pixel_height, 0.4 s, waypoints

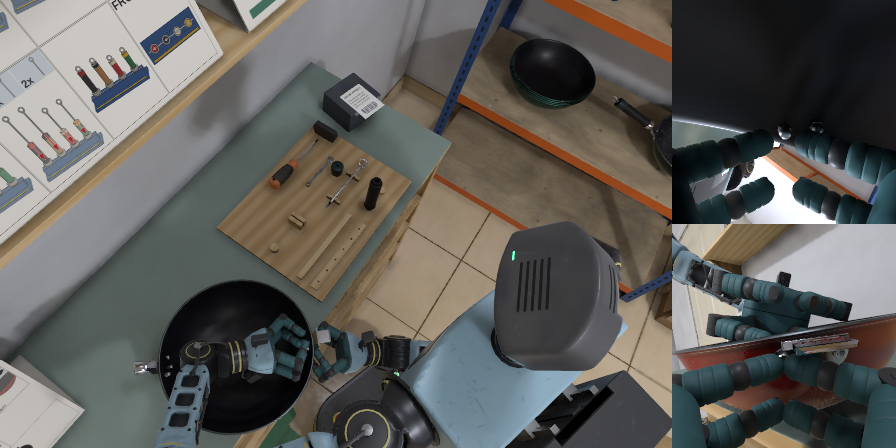R 26 1028 229, -95 -31 -9, -15 16 98, 0, tips 19 -8 109, 19 8 109, -19 6 111, -19 -7 112. L 32 991 241, 94 21 25, -31 35 88, 12, tips 19 14 109, 19 -14 109, -19 -14 109, -19 14 109. Base. Camera 1090, 8 88 46, 100 -9 0

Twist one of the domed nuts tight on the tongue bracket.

R305352062500501500500t500503497i500494496m500498499r500502499 L304338084394446479500t500500500i500500500m500501500r500500500 B500501500
